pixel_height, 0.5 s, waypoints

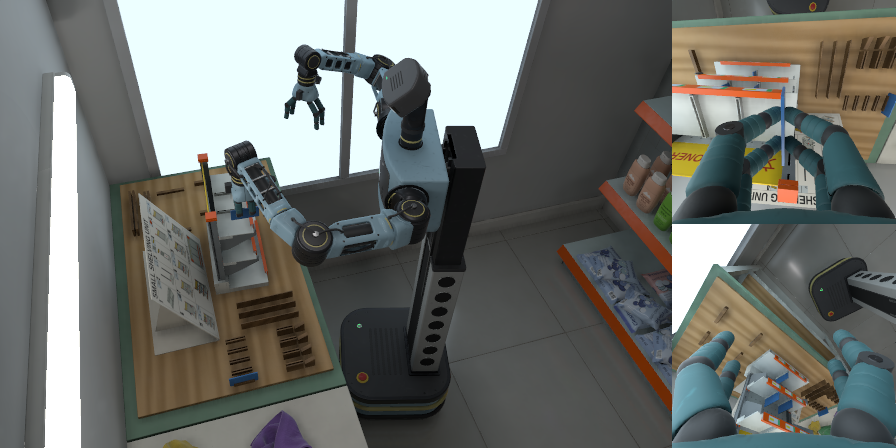R -81 1282 1693, -6 99 -12, 88 0 -48, 103, tips 18 -60 131, 19 59 131, -19 59 131, -19 -59 131. L -237 1268 1235, -5 100 7, 25 8 -96, 0, tips 18 6 131, 19 -7 131, -19 -7 131, -19 6 130. Base. Camera 1611, 2 73 68, 100 -2 0

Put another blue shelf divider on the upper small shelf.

R303117329500500500501t500500500i500500500m500500500r500500500 L241187342495503505500t500484492i500524486m500524486r500478486 B500500500
